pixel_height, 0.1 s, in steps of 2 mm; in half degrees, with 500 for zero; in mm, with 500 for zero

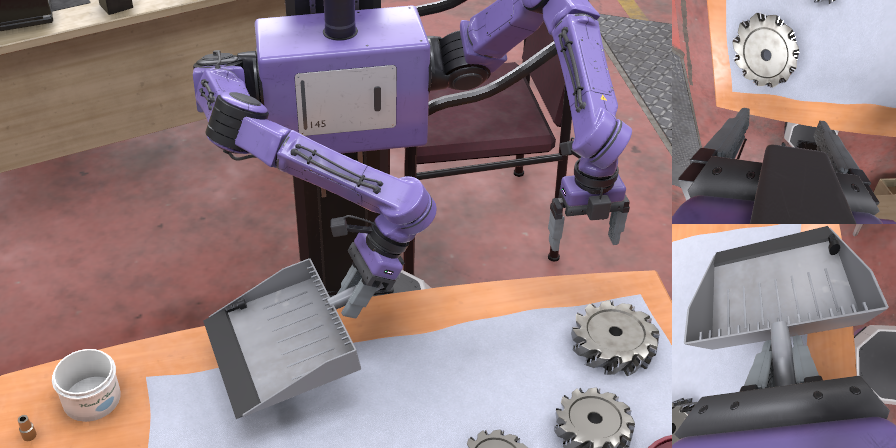R -23 1161 1140, -49 85 -21, -33 5 94, 26. L 385 1100 1223, 0 100 0, -99 0 -11, 94. Camera 2031, -2 65 76, 100 4 0

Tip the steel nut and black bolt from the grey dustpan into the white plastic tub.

R364319409500500511490 L583237466
